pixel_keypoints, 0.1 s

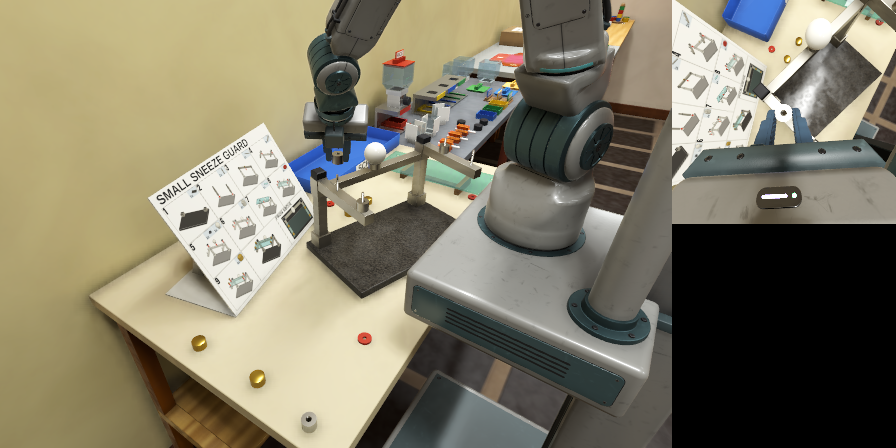R 3 -137 814, 3 45 89, 100 5 -6, 23. Base. Camera 630, -2 -83 -56

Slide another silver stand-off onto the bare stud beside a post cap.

R498340505495401503505403505
